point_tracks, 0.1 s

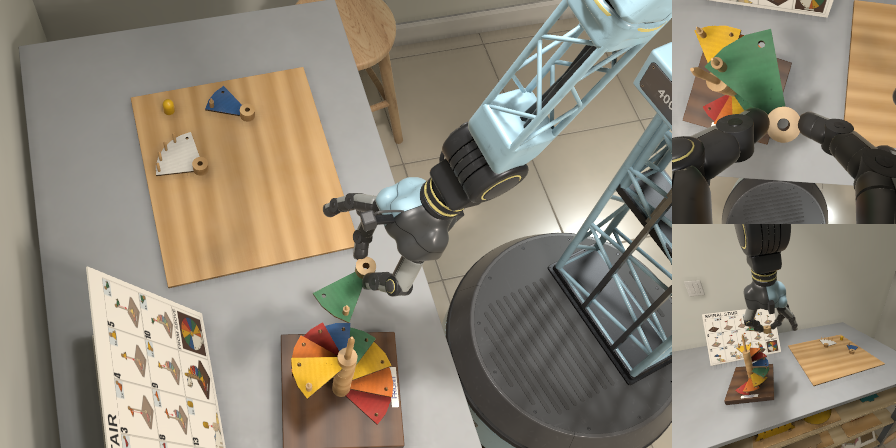R 48 58 1249, -48 49 72, -29 -87 40, 22, tips 0 -24 175, 30 95 176, 0 21 178, -30 95 176. Camera 1433, 6 -47 -88
0: (413.2, 221.9, 1.162)
1: (372.3, 275.4, 1.241)
2: (363.5, 249.7, 1.258)
3: (0.000, -0.024, 0.175)
4: (0.030, 0.095, 0.176)
5: (0.000, 0.021, 0.178)
6: (-0.030, 0.095, 0.176)

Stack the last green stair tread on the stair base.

0: (418.8, 251.2, 1.136)
1: (376.6, 302.2, 1.215)
2: (369.1, 285.2, 1.226)
3: (0.000, -0.011, 0.171)
5: (0.000, 0.001, 0.170)
